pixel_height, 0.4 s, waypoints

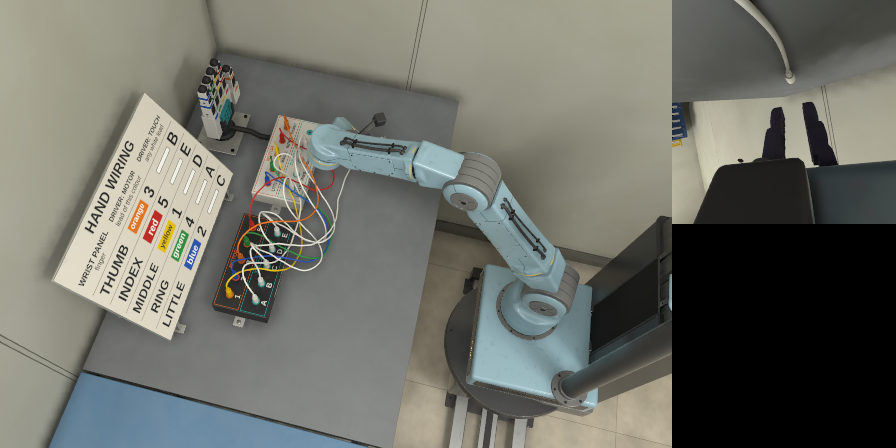R 107 1239 824, 57 65 51, -66 -1 75, 19. Base. Camera 1296, 1 90 43, 100 -1 0

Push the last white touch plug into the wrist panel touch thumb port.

R378142015500498500500
